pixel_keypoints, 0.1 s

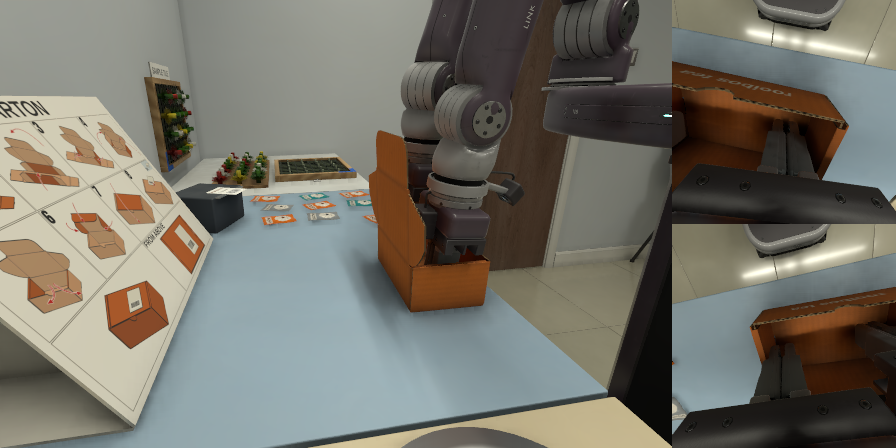R 121 19 573, -4 93 37, 15 37 -92, 6. L 135 85 481, -7 92 39, 16 39 -91, 6. Base. Camera 258, -2 -94 -34

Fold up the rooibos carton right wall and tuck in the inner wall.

R582411505570514509576526501 L614476506602608501593589509 B500500500
